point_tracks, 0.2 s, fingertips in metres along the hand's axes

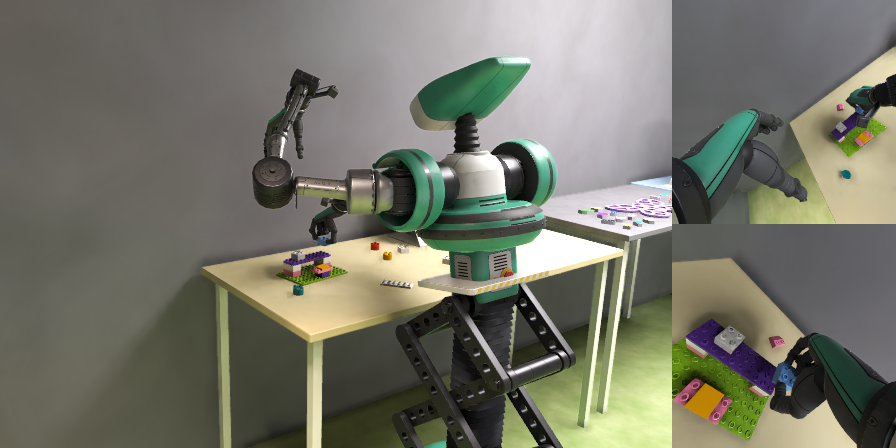R -42 65 2157, -2 97 24, -74 -17 65, 15, tips 17 25 107, 17 67 108, 7 44 64, -10 41 57, -21 41 52. L -131 -201 1848, -2 97 24, 57 21 -79, 96, tips 15 12 123, 21 -106 124, 4 -106 125, -13 -107 122, -28 -104 102. Base. Camera 1428, 2 -97 -25
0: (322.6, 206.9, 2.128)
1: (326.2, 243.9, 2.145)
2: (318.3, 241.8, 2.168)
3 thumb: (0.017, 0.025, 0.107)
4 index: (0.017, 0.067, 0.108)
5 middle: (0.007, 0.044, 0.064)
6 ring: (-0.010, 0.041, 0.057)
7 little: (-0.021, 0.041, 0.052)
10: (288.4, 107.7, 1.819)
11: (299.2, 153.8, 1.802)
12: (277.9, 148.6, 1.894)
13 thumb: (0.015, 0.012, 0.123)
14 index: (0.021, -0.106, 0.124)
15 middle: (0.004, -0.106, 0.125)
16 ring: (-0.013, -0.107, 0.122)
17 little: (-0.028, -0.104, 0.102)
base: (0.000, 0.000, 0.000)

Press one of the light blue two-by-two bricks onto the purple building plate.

0: (310.6, 207.8, 2.099)
1: (312.6, 244.8, 2.121)
2: (308.2, 243.6, 2.135)
3 thumb: (0.018, 0.037, 0.102)
4 index: (0.019, 0.054, 0.102)
5 middle: (0.007, 0.044, 0.063)
6 ring: (-0.010, 0.042, 0.057)
7 little: (-0.021, 0.040, 0.052)
10: (288.4, 107.6, 1.819)
11: (299.2, 153.7, 1.802)
12: (277.9, 148.5, 1.894)
